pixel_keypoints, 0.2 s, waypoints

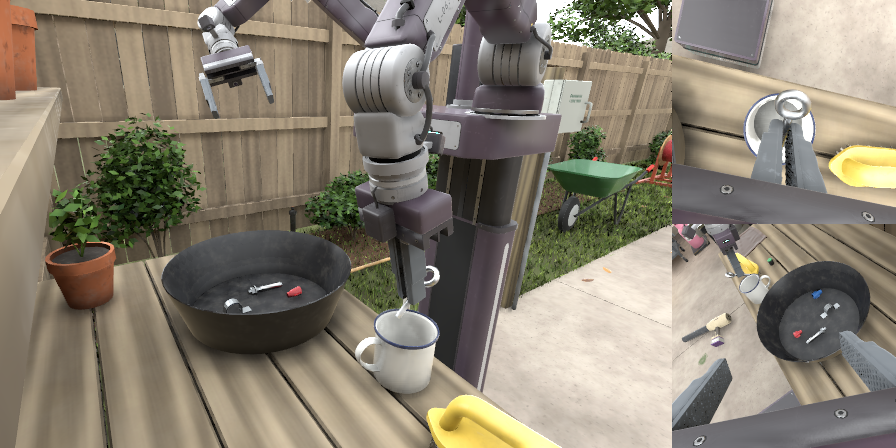R -201 -259 810, 35 84 -41, -94 31 -14, 110. L 99 86 494, 19 86 47, 56 30 -78, 6. Camera 386, 3 -94 -34

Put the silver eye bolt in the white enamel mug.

R394263500435307500377331500 L563486507578609511567599501
